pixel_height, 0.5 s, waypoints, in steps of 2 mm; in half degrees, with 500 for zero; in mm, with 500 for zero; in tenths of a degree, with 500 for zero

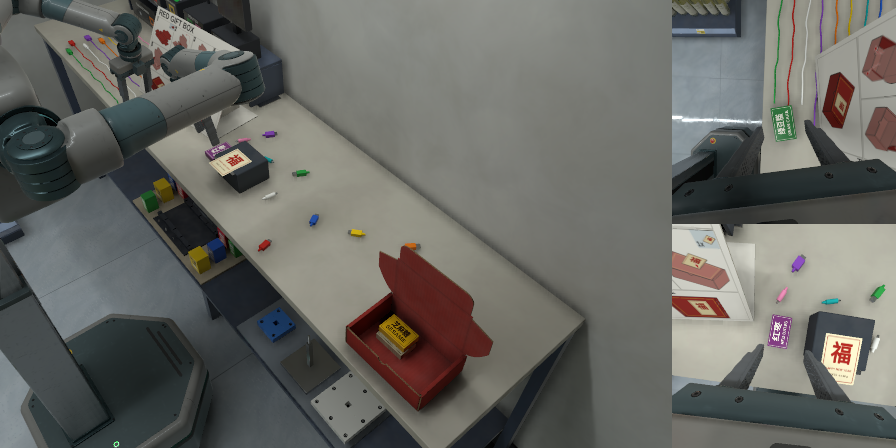R -376 1041 1352, 13 99 10, 65 -1 -76, 74. L -639 1063 1570, -14 98 11, 64 0 77, 75. Base. Camera 1988, 1 73 69, 100 -1 0

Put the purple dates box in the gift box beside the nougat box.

R217135457501501500500 L136098458501500500500 B500500500
